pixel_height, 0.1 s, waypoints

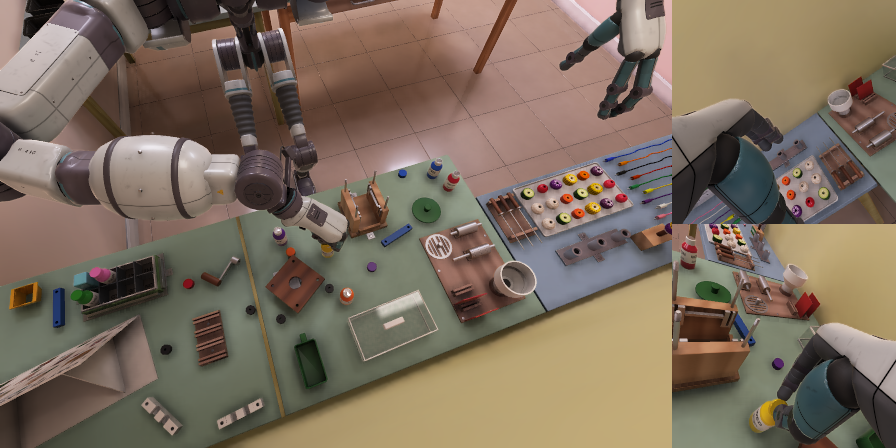R -19 675 274, 0 100 0, 92 0 -39, 0, tips 20 46 151, 24 73 154, 9 54 83. L 523 440 523, 0 100 0, -27 0 96, 119, tips 22 14 152, 30 -130 154, 6 -130 154. Base. Camera 767, 0 91 42, 100 0 0

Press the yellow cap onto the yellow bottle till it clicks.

R326243070500500500500t501500501i500497499m500500502 L588086325500500500500 B500500500
